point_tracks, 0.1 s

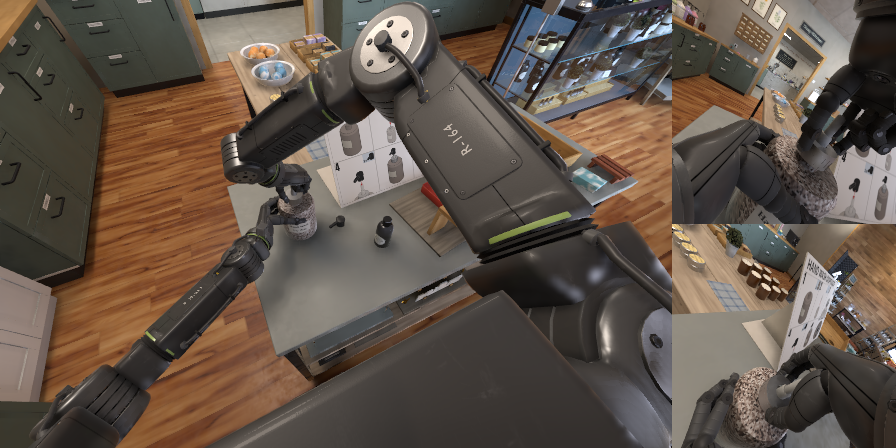R -104 -75 640, 0 58 82, 72 -57 40, 35, tips 11 15 104, 21 63 106, 5 63 106, -8 36 47, -18 35 43. L -116 -44 677, 77 -32 55, 60 65 -47, 81, tips 13 14 101, 18 -88 105, 4 -86 106, -11 -84 103, -23 -83 88. Base. Head -25 54. Camera 1481, 0 -59 -81
0: (285.8, 154.5, 0.542)
1: (284.3, 198.6, 0.629)
2: (301.7, 187.1, 0.651)
3: (0.011, 0.015, 0.104)
4: (0.021, 0.063, 0.106)
5: (0.005, 0.063, 0.106)
6: (-0.008, 0.036, 0.047)
7: (-0.018, 0.035, 0.043)
10: (247.3, 220.5, 0.611)
11: (301.2, 218.6, 0.654)
12: (281.5, 195.0, 0.701)
13: (0.013, 0.014, 0.101)
14: (0.018, -0.088, 0.105)
15: (0.004, -0.086, 0.106)
16: (-0.011, -0.084, 0.103)
17: (-0.023, -0.083, 0.088)
base: (0.000, 0.000, 0.000)
head: (-0.435, 0.943)

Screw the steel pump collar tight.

0: (285.4, 154.4, 0.542)
1: (284.2, 198.8, 0.628)
2: (301.1, 187.4, 0.650)
3: (0.011, 0.014, 0.104)
4: (0.021, 0.064, 0.106)
5: (0.005, 0.064, 0.106)
6: (-0.008, 0.035, 0.048)
7: (-0.018, 0.034, 0.043)
10: (247.4, 220.6, 0.611)
11: (300.6, 217.9, 0.656)
12: (282.1, 195.9, 0.699)
13: (0.012, 0.003, 0.103)
14: (0.016, -0.080, 0.107)
15: (0.003, -0.085, 0.105)
16: (-0.010, -0.082, 0.103)
17: (-0.024, -0.085, 0.088)
